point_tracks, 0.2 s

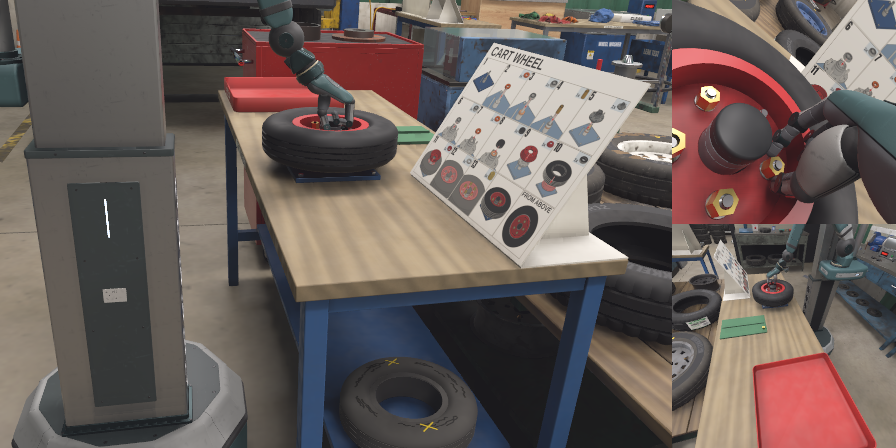R -2 -207 1429, -5 92 39, 100 2 7, 3, tips 5 34 124, 26 59 125, 7 44 71. Base. Camera 1261, 5 -92 -39
0: (336.5, 79.5, 1.382)
1: (329.0, 132.4, 1.428)
2: (339.1, 132.7, 1.429)
3: (0.005, 0.034, 0.124)
4: (0.026, 0.059, 0.125)
5: (0.007, 0.044, 0.071)
base: (0.000, 0.000, 0.000)

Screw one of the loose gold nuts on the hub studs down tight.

0: (336.6, 79.6, 1.381)
1: (328.7, 132.4, 1.427)
2: (339.6, 132.7, 1.429)
3: (0.002, 0.033, 0.124)
4: (0.029, 0.060, 0.125)
